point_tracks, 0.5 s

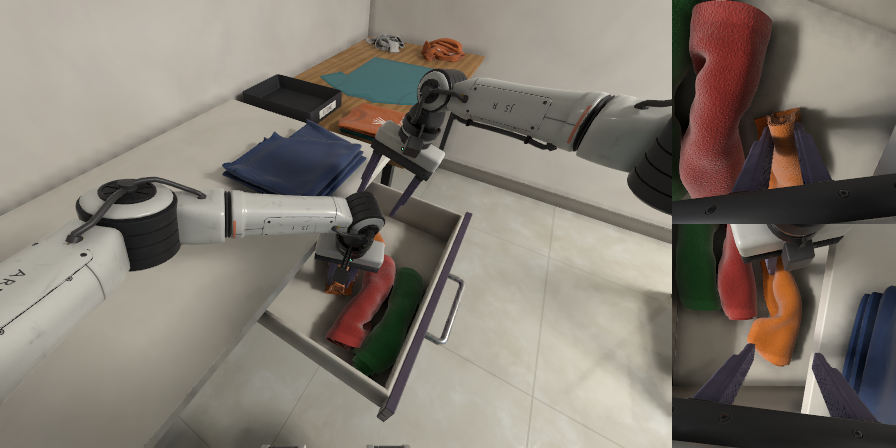R 98 -57 625, -28 61 74, -82 -56 14, 79. L 6 135 645, -14 58 80, -98 -22 -1, 28. Base. Head 0 49. Camera 1284, 0 -66 -75
0: (401.1, 157.7, 0.536)
1: (395.2, 210.2, 0.618)
2: (359.2, 187.0, 0.632)
10: (346.4, 255.1, 0.549)
11: (327.9, 277.1, 0.645)
12: (347.3, 281.4, 0.645)
base: (0.000, 0.000, 0.000)
head: (-0.002, 0.849)

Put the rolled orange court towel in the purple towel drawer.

10: (343.5, 255.1, 0.541)
11: (325.7, 277.0, 0.638)
12: (344.7, 282.2, 0.637)
